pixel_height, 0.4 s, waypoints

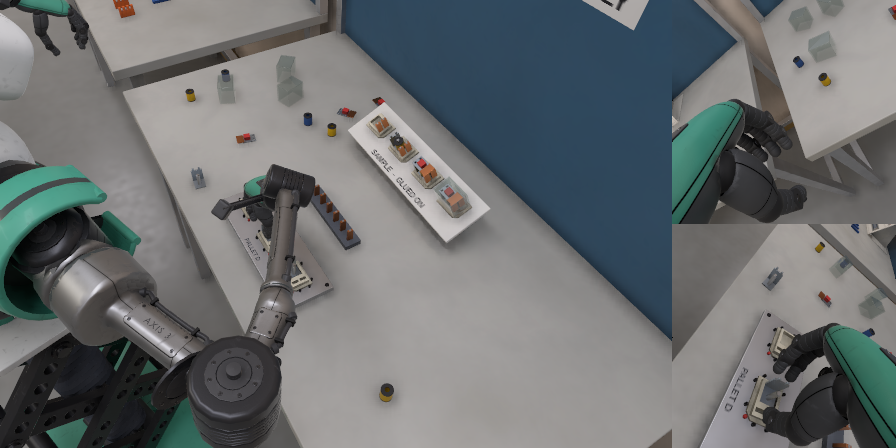R -122 756 620, -2 100 0, -45 -1 90, 34, tips 15 22 124, 24 71 125, 6 71 125, -10 40 66, -21 40 59. L -590 661 1050, 0 100 1, -83 1 -56, 39, tips 15 -20 124, 21 -74 125, 4 -74 125, -12 -75 122, -28 -77 109. Base. Camera 846, 2 77 63, 100 -2 0

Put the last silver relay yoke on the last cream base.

R217181085501507498500t500500500i500500500m500500500r500500500l500500500 L067045186500500500499t500500500i500500500m500499500r500500500l500500500 B500500500
